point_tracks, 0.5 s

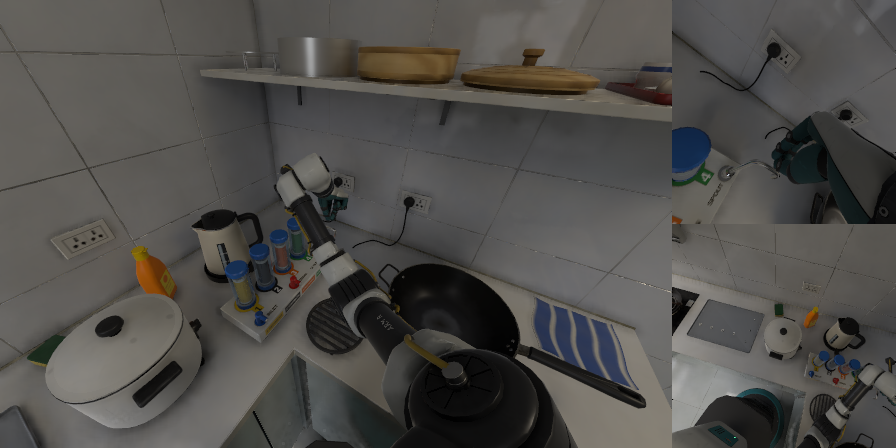R -22 -25 766, -2 81 58, 50 -50 71, 0, tips 15 41 124, 24 50 125, 7 50 126, -10 41 61, -21 40 55. Base. Head -45 34. Camera 1466, 2 -81 -58
0: (328.4, 181.5, 0.696)
1: (326.6, 216.7, 0.758)
2: (329.8, 213.8, 0.773)
3: (0.015, 0.041, 0.124)
4: (0.024, 0.050, 0.125)
5: (0.007, 0.050, 0.126)
6: (-0.010, 0.041, 0.061)
7: (-0.021, 0.040, 0.055)
base: (0.000, 0.000, 0.000)
head: (-0.787, 0.591)

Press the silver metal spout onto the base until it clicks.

0: (328.1, 183.7, 0.699)
1: (326.3, 218.6, 0.762)
2: (329.5, 215.6, 0.777)
3: (0.016, 0.044, 0.123)
4: (0.023, 0.048, 0.125)
5: (0.006, 0.049, 0.124)
6: (-0.010, 0.042, 0.060)
7: (-0.021, 0.040, 0.056)
head: (-0.786, 0.592)
